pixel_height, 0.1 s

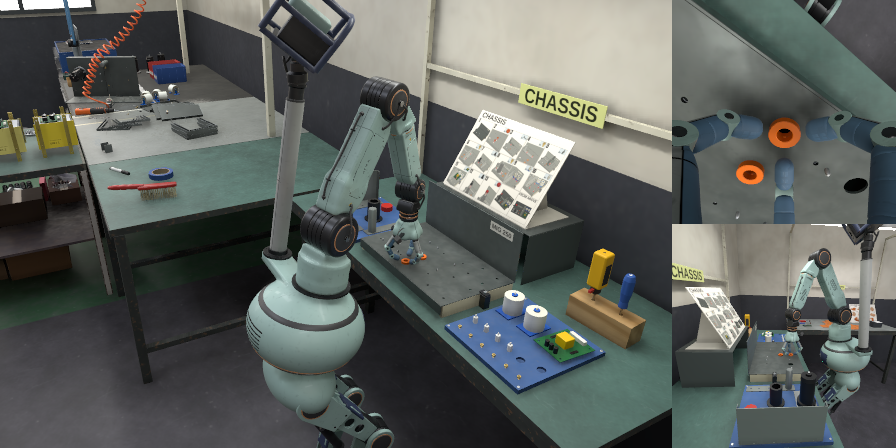R 233 917 1563, 1 100 0, -54 1 84, 41, tips 0 -29 135, 24 15 134, -24 14 134. Base. Camera 961, 0 45 89, 100 0 0

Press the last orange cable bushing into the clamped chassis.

R405256052500500500495t500505498i497497499m503498499 B500500500
